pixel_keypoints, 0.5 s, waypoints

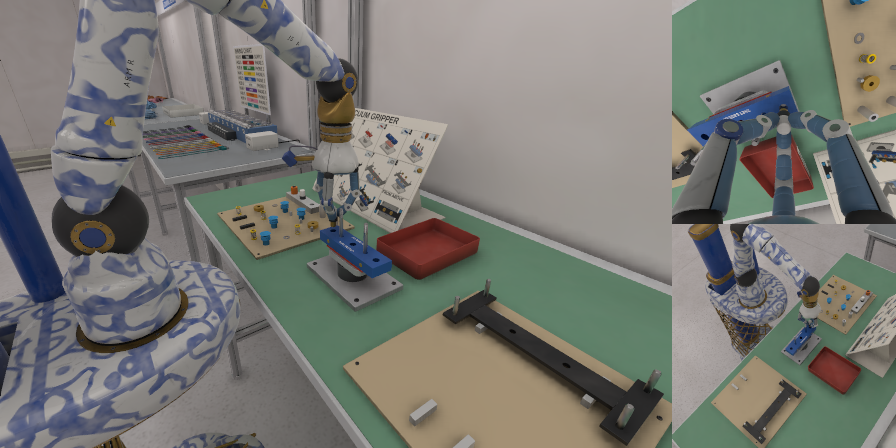R -3 -28 719, -2 90 44, 31 -41 86, 10, tips 0 -14 146, 12 7 146, -9 5 145. Base. Camera 1269, -1 -90 -44

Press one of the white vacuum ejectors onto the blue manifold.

R499404508496490514499484502t500514493i484487489m515492491 B500500500
